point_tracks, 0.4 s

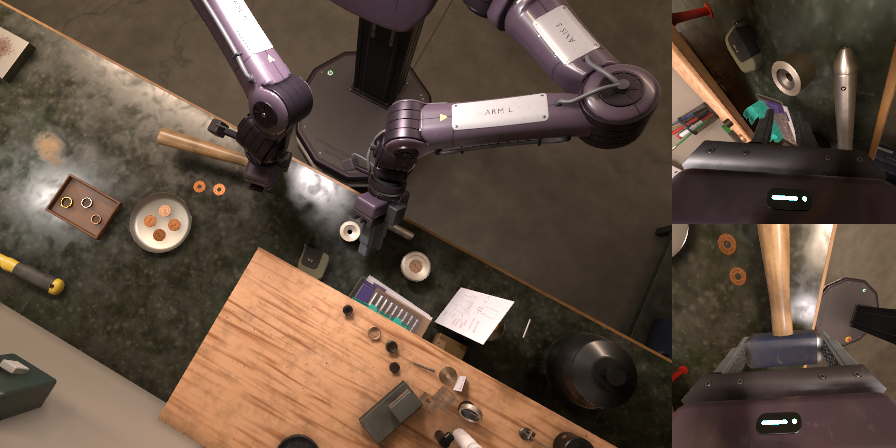R -138 -115 926, -11 11 99, 29 -95 13, 95. L 68 44 909, -18 83 53, 68 -29 68, 29. Camera 949, 0 -18 -98
0: (264.5, 150.7, 0.807)
1: (258.0, 192.9, 0.918)
2: (275.7, 140.0, 0.933)
10: (383.5, 192.7, 0.845)
11: (377.1, 241.1, 0.926)
12: (361.6, 249.0, 0.893)

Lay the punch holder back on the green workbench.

0: (275.7, 161.6, 0.841)
1: (263.4, 197.5, 0.950)
2: (288.5, 155.1, 0.967)
10: (383.6, 192.6, 0.845)
11: (377.2, 241.0, 0.926)
12: (361.7, 248.9, 0.893)
